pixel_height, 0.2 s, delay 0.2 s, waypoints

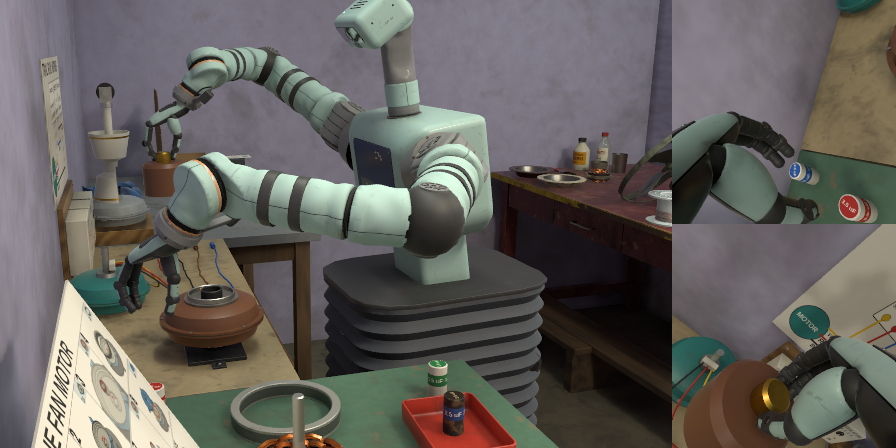R -361 225 1512, 0 100 0, -99 0 -13, 20, tips 13 23 104, 17 58 106, 3 53 105. L -259 355 959, -2 100 -6, 95 0 -32, 42, tips 13 -12 104, 20 -67 105, 5 -67 105. Base. Camera 527, 0 24 97, 100 0 0

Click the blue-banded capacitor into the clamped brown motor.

R163154302500499499484t502519494i500483495m500499500 L113335136496512501501t500500500i500501500m500501500 B500500500
